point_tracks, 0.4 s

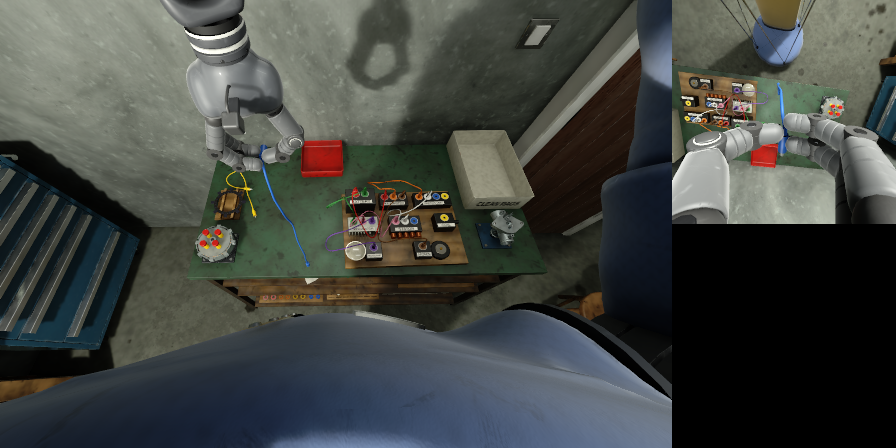R -124 -108 439, -1 47 89, -100 8 -5, 0, tips 0 -12 159, 15 9 160, -15 13 161. Base. Head 0 62. Camera 1738, 0 -46 -89
0: (239.5, 96.2, 0.333)
1: (268.2, 159.2, 0.439)
2: (256.1, 160.1, 0.438)
3: (0.000, -0.012, 0.159)
4: (0.015, 0.009, 0.160)
5: (-0.015, 0.013, 0.161)
base: (0.000, 0.000, 0.000)
head: (0.000, 1.082)

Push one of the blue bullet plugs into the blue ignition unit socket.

0: (238.9, 96.2, 0.332)
1: (267.7, 159.3, 0.439)
2: (255.8, 160.1, 0.438)
3: (0.000, -0.007, 0.155)
4: (0.015, 0.006, 0.158)
5: (-0.015, 0.006, 0.157)
base: (0.023, -0.012, 0.000)
